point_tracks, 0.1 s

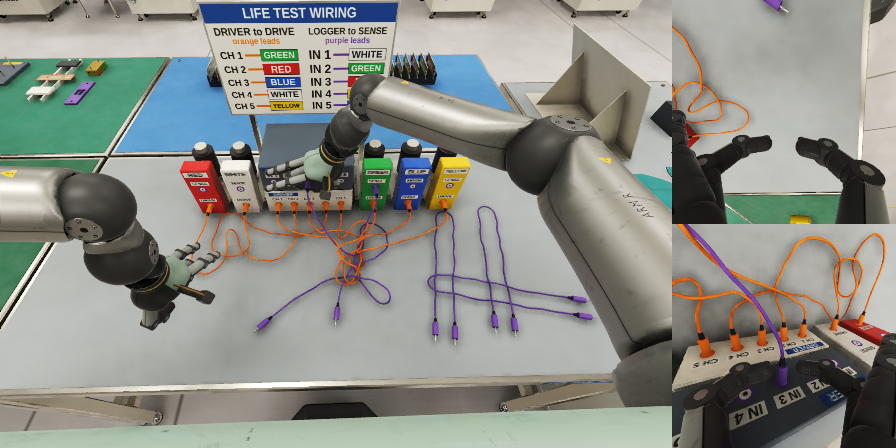R -73 -87 766, -43 41 80, -90 -12 -42, 23, tips 0 -21 129, 23 102 130, 0 20 130, -23 101 131. L -307 143 588, -16 45 88, -35 81 -48, 24, tips 0 21 129, 23 -102 129, 0 -20 131, -23 -103 129. Base. Head -2 53. Camera 693, 0 -60 -80
0: (325.3, 161.2, 0.669)
1: (314.2, 189.9, 0.775)
2: (298.2, 187.1, 0.757)
3: (0.000, -0.021, 0.129)
4: (0.023, 0.102, 0.130)
5: (0.000, 0.020, 0.130)
6: (-0.023, 0.101, 0.131)
10: (154.7, 278.9, 0.482)
11: (170.0, 307.1, 0.577)
12: (183.5, 286.4, 0.598)
13: (0.000, 0.021, 0.129)
14: (0.023, -0.102, 0.129)
15: (0.000, -0.020, 0.131)
16: (-0.023, -0.103, 0.129)
base: (0.000, 0.000, 0.000)
head: (-0.033, 0.927)

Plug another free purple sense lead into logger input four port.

0: (329.3, 162.5, 0.646)
1: (317.4, 191.9, 0.752)
2: (300.7, 189.0, 0.734)
6: (-0.023, 0.103, 0.129)
10: (164.9, 278.7, 0.480)
11: (179.7, 304.6, 0.578)
12: (195.9, 285.7, 0.597)
13: (0.000, 0.022, 0.129)
15: (0.000, -0.021, 0.130)
16: (-0.023, -0.102, 0.129)
